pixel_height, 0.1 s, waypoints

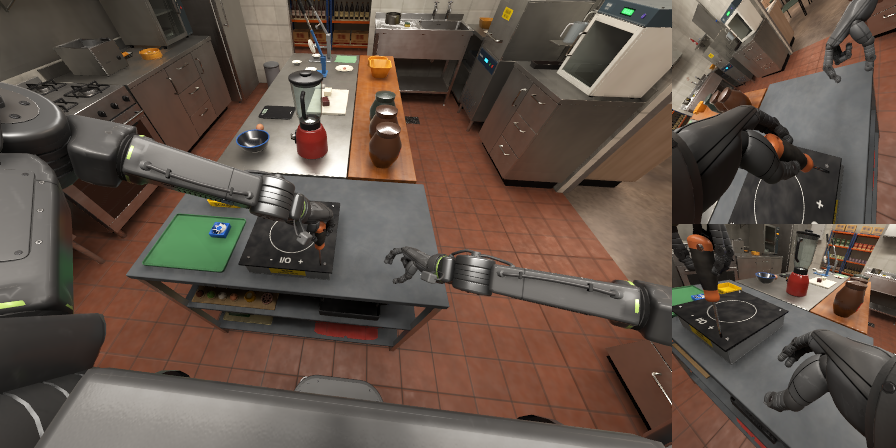R 152 547 275, -52 85 -7, -15 -1 99, 44, tips 12 11 104, 20 67 105, 5 68 105, -8 34 55, -18 33 50. L -38 464 334, -3 100 -2, -73 -4 -68, 24, tips 12 -20 104, 20 -55 106, 5 -58 106, -9 -36 47, -18 -35 43. Base. Head 6 52. Camera 720, 0 78 62, 100 0 0

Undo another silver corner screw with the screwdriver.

R392269173500500500501t500500500i500500500m500500500r500500500l500500500 L320231259501538496485t500481494i499507497m500512496r501502500l501501501 B500500500
